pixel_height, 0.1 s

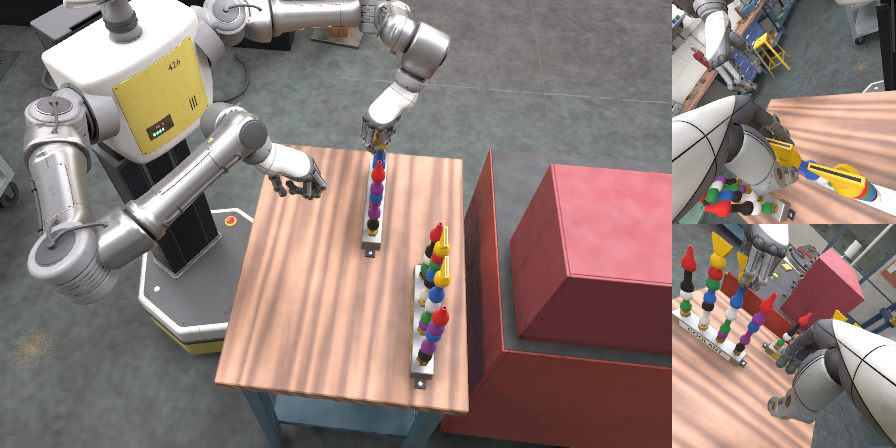R -83 873 662, 1 100 0, 100 -1 -4, 41, tips 14 22 134, 26 80 135, 7 80 135, -11 44 71. L 101 884 810, 6 100 -3, 78 -3 62, 21, tips 15 -31 134, 26 -69 135, 6 -68 134, -11 -47 60. Base. Camera 1196, 0 83 55, 100 0 0

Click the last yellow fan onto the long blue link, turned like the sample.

R296190322500500500499t501500499i500500500m500500500r500500499 L380145297501500501485t504465486i497517494m500514495r500501501 B500500500
